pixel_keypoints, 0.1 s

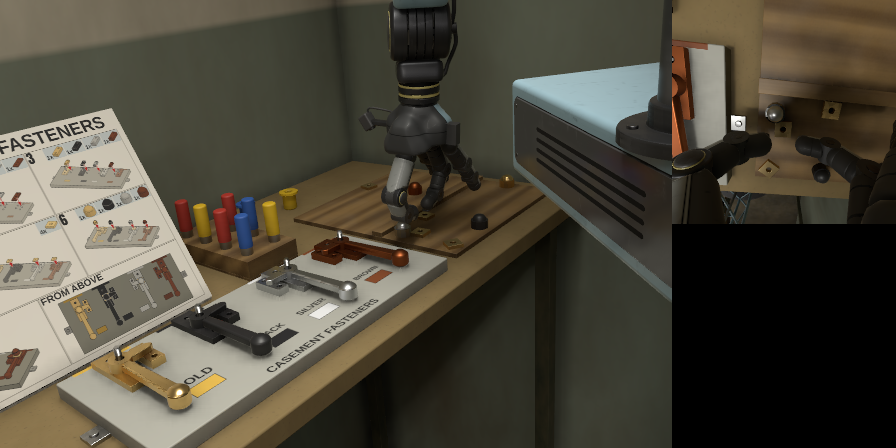R 131 -18 1012, 6 91 41, 62 -36 70, 26, tips 0 -26 158, 30 125 156, 0 23 160, -30 125 157. Base. Camera 401, -11 -93 -35

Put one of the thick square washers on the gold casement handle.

R582379503574496501591479504t500500500i500500500m500500500r500500500 B500500500
